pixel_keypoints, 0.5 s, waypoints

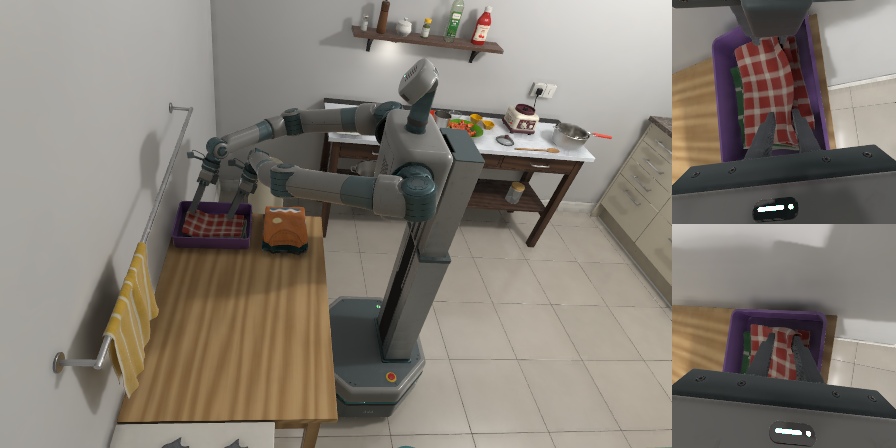R -565 -64 1752, -42 88 19, -15 -28 95, 34. L -428 -41 1789, -49 82 29, -14 -41 90, 32. Base. Camera 1238, 13 -75 -65

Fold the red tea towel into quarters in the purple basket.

R369431505358473506359468505 L407443502395476505394484505 B500500500
